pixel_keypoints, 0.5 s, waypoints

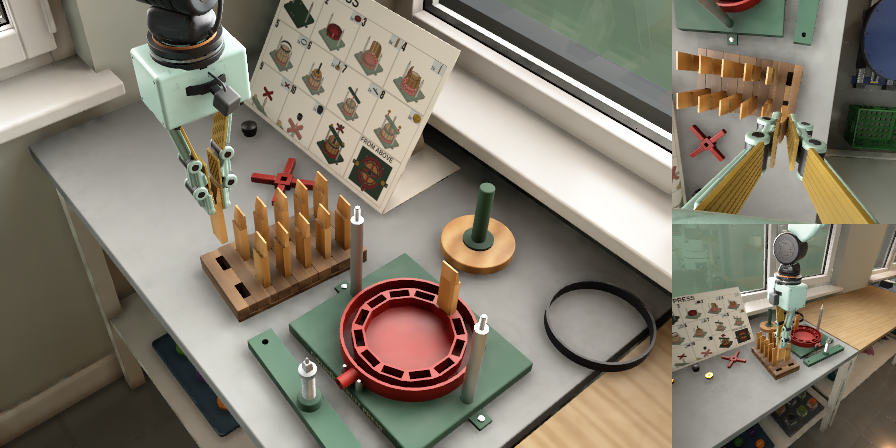R -175 -43 1079, 1 70 71, -83 40 -38, 10. Base. Camera 906, -1 -71 -71

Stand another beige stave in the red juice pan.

R408322423420425430414439427 B500500500
